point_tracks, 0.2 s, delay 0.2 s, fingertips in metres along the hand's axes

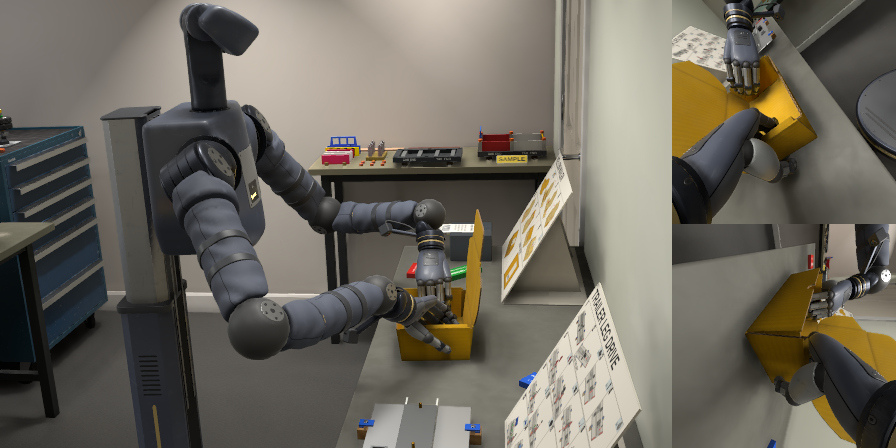R 216 241 1664, 73 67 13, 9 -28 96, 14, tips 16 35 121, 21 65 124, 4 64 123, -13 65 122, -27 66 109. L 202 195 1875, 6 96 26, 9 -26 96, 27, tips 15 -26 124, 21 -67 125, 4 -68 125, -12 -68 122, -27 -70 109. Base. Camera 736, -6 -96 -28
0: (400.6, 305.0, 1.648)
1: (444.8, 348.5, 1.647)
2: (444.2, 341.3, 1.680)
3 thumb: (0.016, 0.035, 0.121)
4 index: (0.021, 0.065, 0.124)
5 middle: (0.004, 0.064, 0.123)
6 ring: (-0.013, 0.065, 0.122)
7 little: (-0.027, 0.066, 0.109)
10: (423.9, 259.4, 1.844)
11: (425.5, 307.1, 1.897)
12: (425.8, 314.7, 1.853)
13 thumb: (0.015, -0.026, 0.124)
14 index: (0.021, -0.067, 0.125)
15 middle: (0.004, -0.068, 0.125)
16 ring: (-0.012, -0.068, 0.122)
17 little: (-0.027, -0.070, 0.109)
base: (0.000, 0.000, 0.000)

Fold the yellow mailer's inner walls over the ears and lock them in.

0: (401.1, 306.4, 1.648)
1: (446.8, 348.4, 1.647)
2: (446.2, 341.5, 1.678)
4 index: (0.020, 0.063, 0.124)
5 middle: (0.004, 0.064, 0.122)
10: (424.1, 263.6, 1.846)
11: (425.4, 310.3, 1.903)
12: (425.8, 318.9, 1.856)
14 index: (0.021, -0.072, 0.127)
15 middle: (0.003, -0.069, 0.126)
base: (0.000, 0.000, -0.001)
